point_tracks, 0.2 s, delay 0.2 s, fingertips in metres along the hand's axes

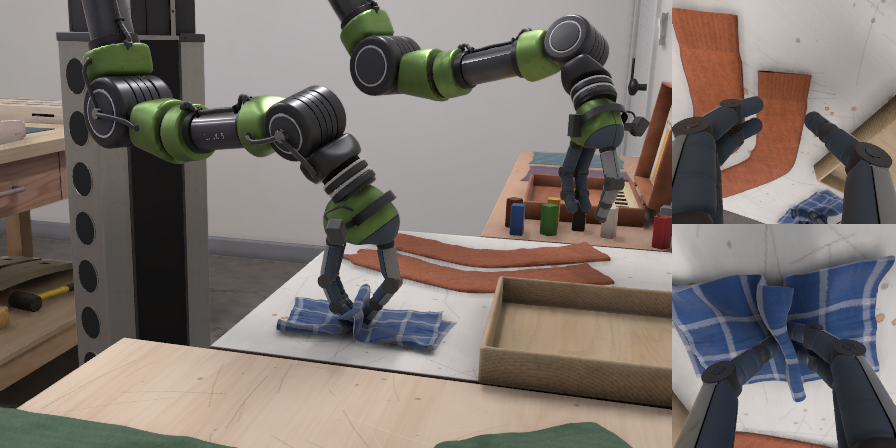R 29 105 958, -1 97 22, -95 -8 31, 1, tips 0 -8 146, 12 8 147, -12 12 146. L 366 -25 1137, -1 97 23, 25 22 -94, 39, tips 0 29 146, 12 -28 147, -12 -28 147. Base. Camera 1160, 1 -97 -23
0: (360.4, 212.6, 0.931)
1: (367.0, 310.3, 0.954)
2: (350.2, 308.2, 0.961)
3 thumb: (0.000, -0.008, 0.146)
4 index: (0.012, 0.008, 0.147)
5 middle: (-0.012, 0.012, 0.146)
10: (596.3, 121.8, 1.110)
11: (600.7, 209.6, 1.109)
12: (577.9, 201.2, 1.165)
13 thumb: (0.000, 0.029, 0.146)
14 index: (0.012, -0.028, 0.147)
15 middle: (-0.012, -0.028, 0.147)
base: (0.000, 0.000, 0.000)

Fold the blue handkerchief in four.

0: (367.4, 192.2, 0.922)
1: (376.3, 291.1, 0.945)
2: (360.3, 289.8, 0.951)
3 thumb: (0.000, -0.003, 0.145)
4 index: (0.012, 0.000, 0.147)
5 middle: (-0.012, 0.005, 0.147)
10: (596.4, 122.0, 1.110)
11: (600.9, 209.8, 1.109)
12: (578.0, 201.3, 1.165)
14 index: (0.012, -0.028, 0.146)
